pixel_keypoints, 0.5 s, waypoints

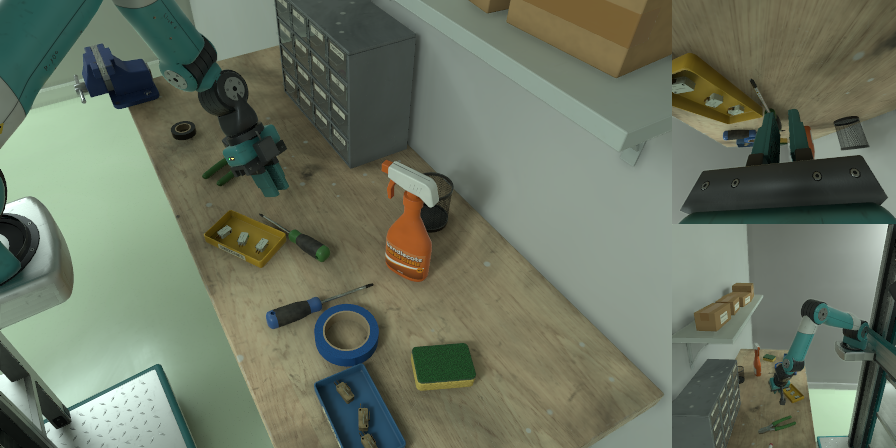R -113 -69 976, 43 83 37, 64 -56 53, 15. Camera 709, -3 -70 -71

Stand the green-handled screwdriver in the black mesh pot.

R402401505430492500443476501
